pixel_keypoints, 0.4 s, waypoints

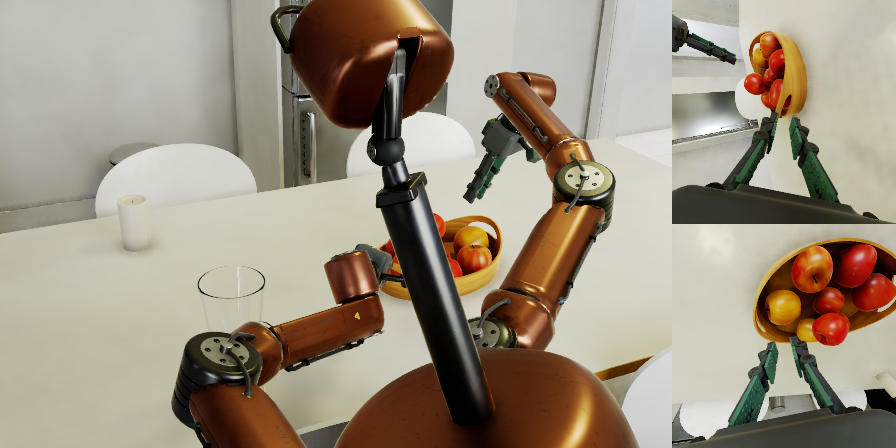R 311 -73 1845, -33 73 59, -65 27 -71, 24. L 89 92 1610, 24 3 97, -37 93 6, 22. Camera 1618, 0 -91 -43

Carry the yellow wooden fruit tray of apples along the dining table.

R671396521652452522642459522 L532562524546571522554543520
